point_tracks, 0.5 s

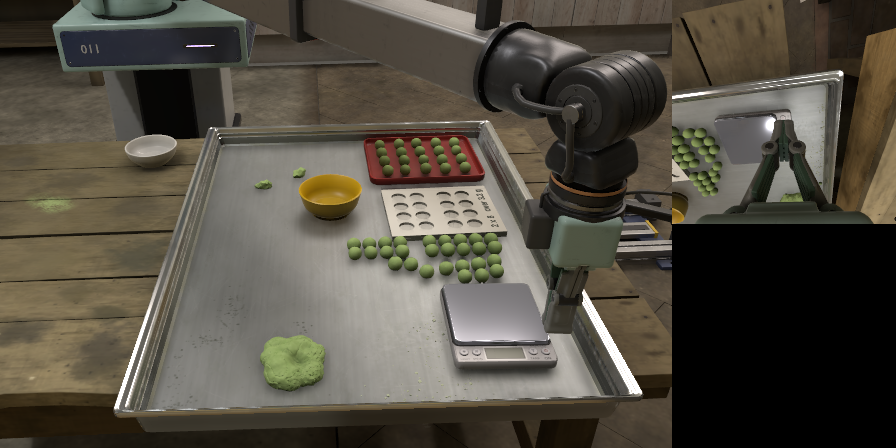R 221 93 653, 2 84 54, -6 54 -84, 0. Camera 494, -2 -85 -53
0: (579.5, 213.3, 0.589)
1: (555.1, 309.7, 0.661)
2: (559.6, 322.9, 0.645)

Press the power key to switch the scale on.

0: (580.7, 229.6, 0.596)
1: (556.2, 323.9, 0.668)
2: (561.6, 337.2, 0.651)
